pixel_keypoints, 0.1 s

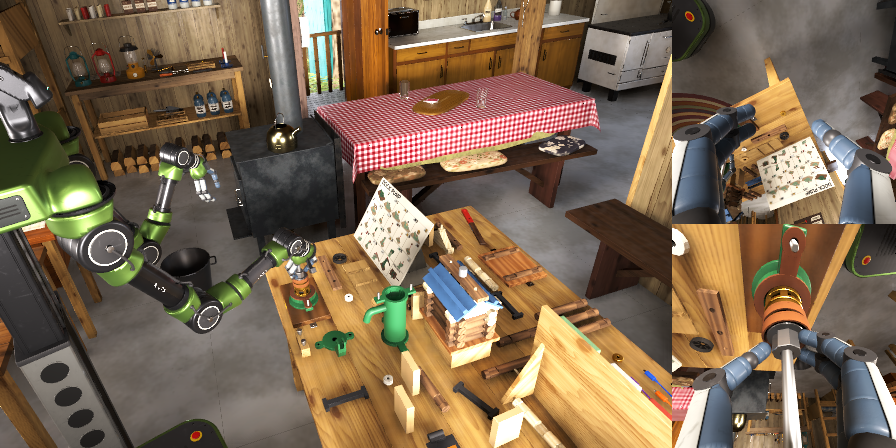R -127 169 1679, -15 61 78, -84 34 -43, 30, tips 0 -23 145, 12 24 146, -12 23 147. L -463 -123 1773, 31 71 64, 17 -70 69, 62, tips 0 40 145, 12 -39 146, -12 -39 147. Base. Camera 1190, -7 -84 -54

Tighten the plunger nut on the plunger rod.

R466542500469567498459572502t500503500i500496500m500498500 L362413500381439502373462498t500500500i500500500m500500500 B500500500
